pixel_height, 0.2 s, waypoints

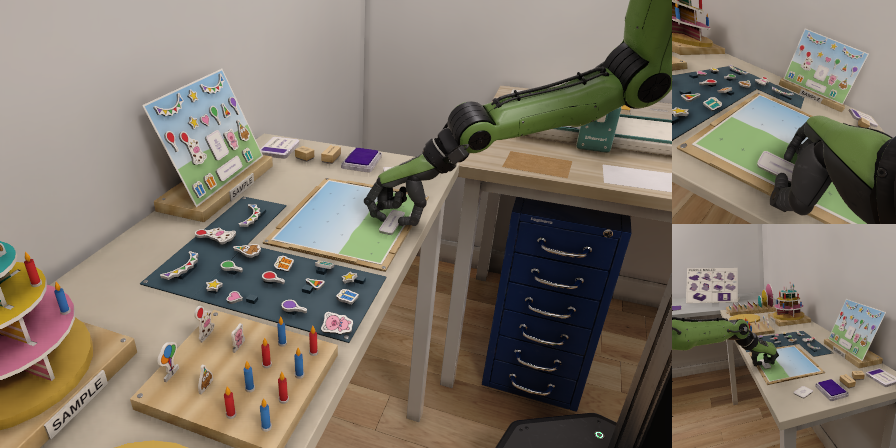R 97 520 880, -14 97 -20, -92 -5 38, 12, tips 18 28 107, 18 64 108, 6 45 64, -10 42 58. Base. Camera 522, 0 51 86, 100 1 0

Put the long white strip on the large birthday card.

R389220008500500500505t500496500i500504500m500500500r500500500
